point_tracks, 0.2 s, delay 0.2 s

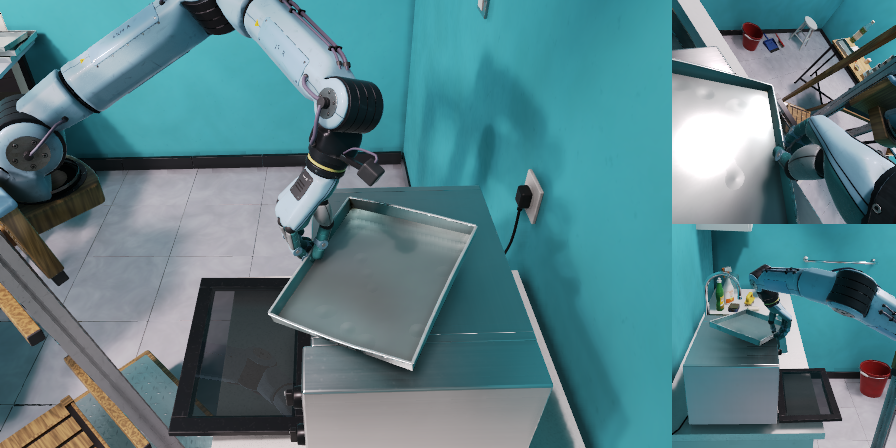R -29 39 899, 22 68 70, -87 46 -17, 0, tips 26 54 118, 21 64 125, 5 45 121, -13 54 122, -27 56 109. Camera 893, -1 -77 -64
0: (296.2, 192.9, 0.815)
1: (322.4, 244.6, 0.900)
2: (311.3, 250.5, 0.897)
3: (0.026, 0.054, 0.118)
4: (0.021, 0.064, 0.125)
5: (0.005, 0.045, 0.121)
6: (-0.013, 0.054, 0.122)
7: (-0.027, 0.056, 0.109)

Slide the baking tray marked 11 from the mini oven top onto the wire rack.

0: (280.8, 167.9, 0.793)
1: (309.8, 225.2, 0.875)
2: (298.2, 231.3, 0.871)
3: (0.013, 0.068, 0.110)
4: (0.020, 0.041, 0.116)
5: (0.005, 0.043, 0.120)
7: (-0.028, 0.056, 0.109)
